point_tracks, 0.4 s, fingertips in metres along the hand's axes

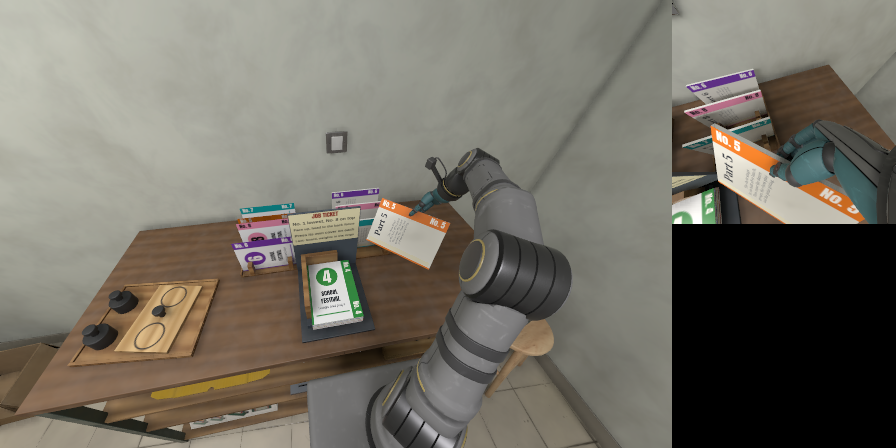R 231 -32 673, -68 60 42, 48 -7 87, 0, tips 13 34 104, 17 46 105, 3 46 104. Base. Camera 695, 0 -74 -67
0: (447.5, 185.5, 0.622)
1: (411.1, 212.3, 0.664)
2: (412.4, 212.1, 0.682)
3 thumb: (0.013, 0.034, 0.104)
4 index: (0.017, 0.046, 0.105)
5 middle: (0.003, 0.046, 0.104)
base: (0.000, 0.000, 0.000)

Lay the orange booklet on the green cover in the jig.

0: (442.6, 224.4, 0.619)
1: (400.2, 239.3, 0.651)
2: (401.9, 241.3, 0.667)
3 thumb: (0.019, 0.072, 0.079)
4 index: (0.016, 0.022, 0.091)
5 middle: (0.004, 0.031, 0.095)
